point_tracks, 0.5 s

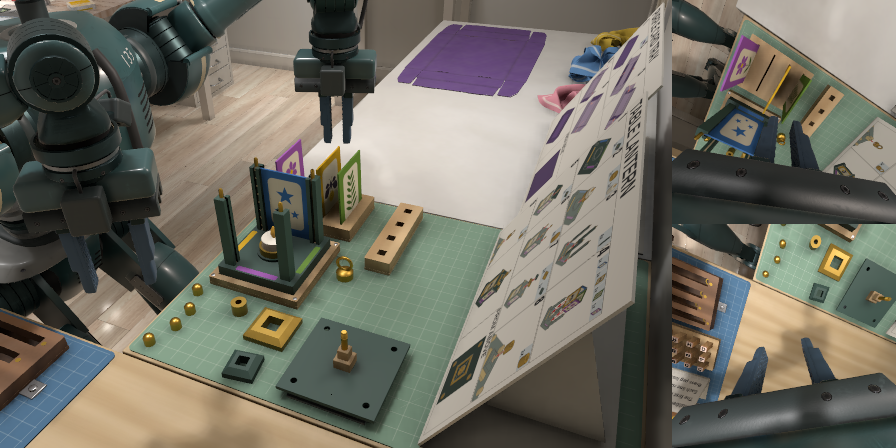R -212 48 574, 4 82 57, 98 -14 14, 45. L 2 -135 877, 3 82 57, 99 4 -11, 17. Base. Camera 563, -3 -82 -57
0: (83.9, 164.8, 0.506)
1: (83.5, 277.6, 0.570)
2: (152.4, 267.4, 0.579)
10: (334.2, 53.2, 0.809)
11: (348.9, 132.9, 0.875)
12: (324.2, 132.3, 0.879)
base: (0.000, 0.000, 0.000)

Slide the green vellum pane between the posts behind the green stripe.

0: (84.0, 164.8, 0.506)
1: (83.5, 277.6, 0.570)
2: (152.5, 267.5, 0.579)
10: (347.7, 64.6, 0.833)
11: (360.2, 142.9, 0.894)
12: (338.0, 138.9, 0.908)
